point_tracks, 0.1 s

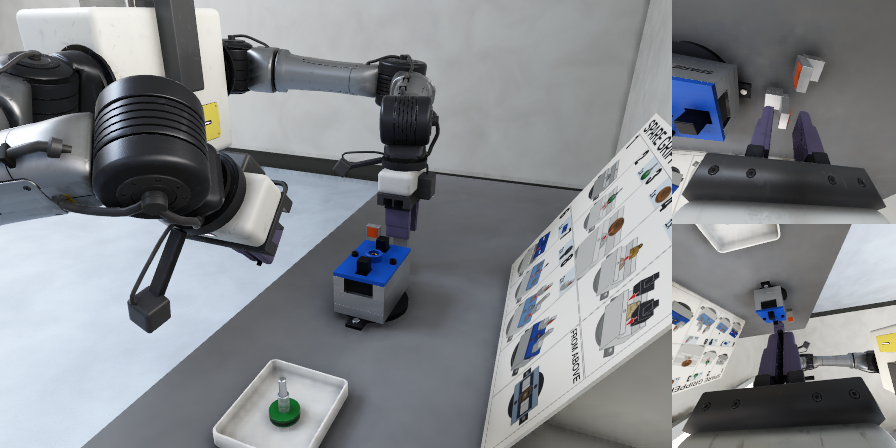R -74 17 472, 29 39 87, -92 -15 37, 4. L 108 3 777, 2 92 40, 43 -37 82, 27. Base. Camera 390, -2 -92 -40
0: (195.0, 184.7, 0.367)
1: (271.8, 242.0, 0.467)
2: (250.8, 238.0, 0.477)
10: (403.7, 153.9, 0.729)
11: (405.0, 219.9, 0.797)
12: (395.9, 230.5, 0.758)
base: (0.000, 0.000, 0.000)

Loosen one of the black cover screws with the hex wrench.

0: (227.5, 168.3, 0.410)
1: (289.7, 223.5, 0.511)
2: (273.7, 220.8, 0.518)
10: (403.7, 122.6, 0.711)
11: (404.9, 193.7, 0.776)
12: (395.5, 202.5, 0.737)
